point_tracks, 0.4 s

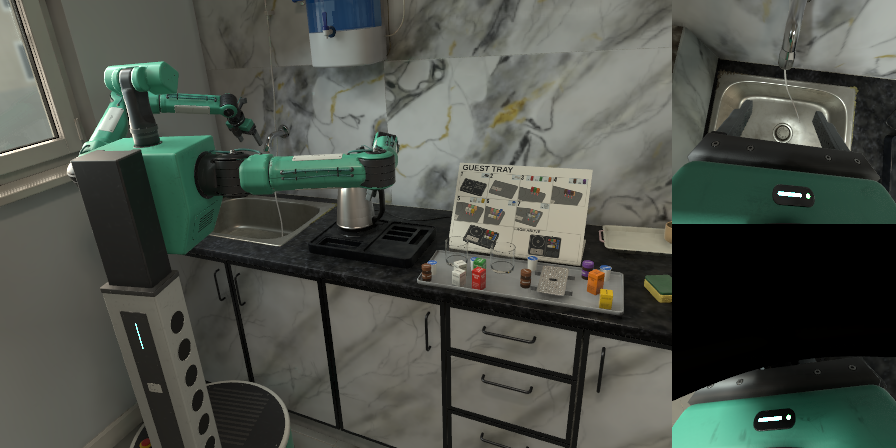R 129 -104 1833, -19 83 53, 48 -39 79, 29. L -362 -352 2120, 27 52 81, 87 23 -44, 90. Base. Camera 804, -10 -91 -39
0: (378.1, 165.2, 1.770)
1: (367.4, 196.8, 1.814)
2: (373.1, 192.1, 1.852)
10: (237.2, 120.2, 2.023)
11: (259.8, 141.7, 2.096)
12: (239.1, 137.6, 2.144)
base: (0.000, 0.000, 0.000)

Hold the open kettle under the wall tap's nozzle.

0: (377.6, 153.7, 1.753)
1: (368.2, 184.3, 1.809)
2: (370.6, 182.5, 1.824)
10: (236.9, 120.1, 2.022)
11: (259.6, 141.6, 2.095)
12: (238.8, 137.5, 2.143)
